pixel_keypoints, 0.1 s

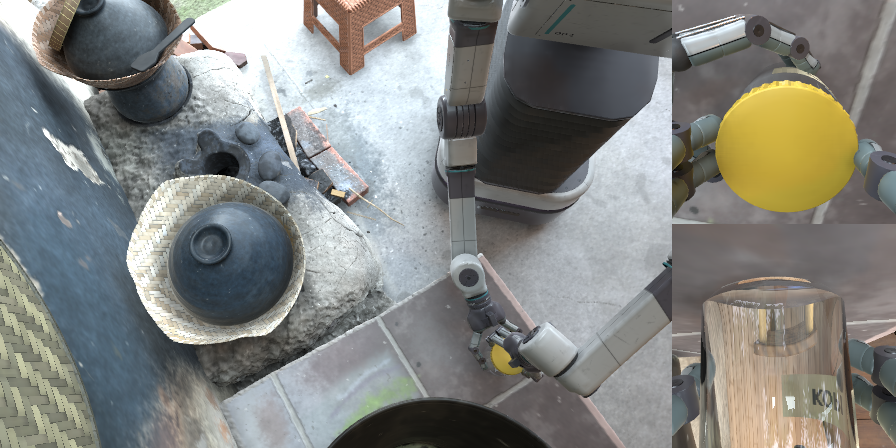R 416 328 1138, 41 90 15, 90 -43 8, 77, tips 0 -52 146, 12 41 147, -12 42 146. L 410 309 1067, 7 33 94, 63 71 -30, 76, tips 0 49 145, 12 -43 147, -12 -44 146. Camera 1557, -7 -33 -94

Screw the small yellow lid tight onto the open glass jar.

R646631499650704499678682498t500531496i500476496m500476496 L689689503678720503667668502t500471496i500522497m500523497
